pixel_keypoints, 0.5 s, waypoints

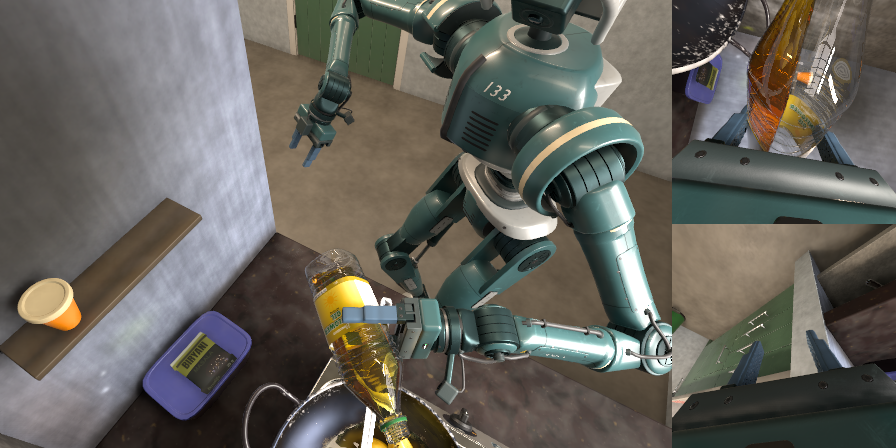R -94 -188 1083, -43 62 65, 54 76 -36, 60. L 20 153 593, -100 -1 0, 1 -62 -78, 81. Camera 896, 2 -61 -79

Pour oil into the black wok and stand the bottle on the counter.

R482340500 L595639475509611514514678468
